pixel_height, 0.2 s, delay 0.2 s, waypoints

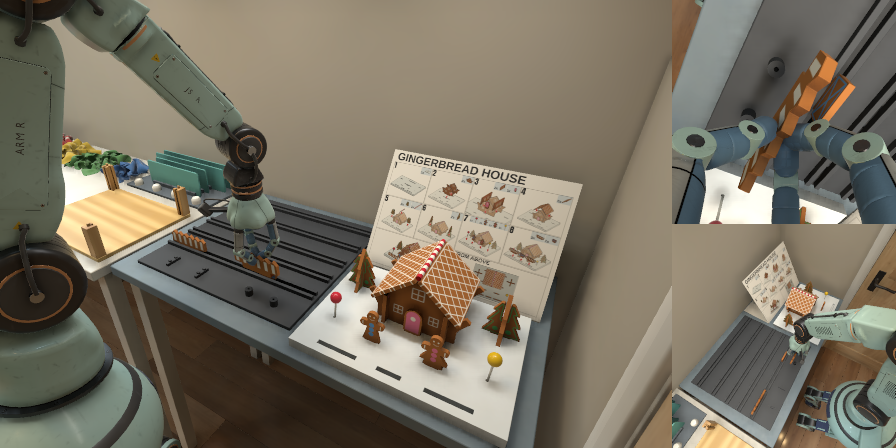R -166 461 685, 1 100 4, 50 -4 87, 3, tips 0 -13 146, 5 5 143, -6 5 143. Base. Camera 573, 0 49 87, 100 -1 0

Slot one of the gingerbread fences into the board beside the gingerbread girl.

R304289103503500497497t500515492i488491491m512491491 B500500500
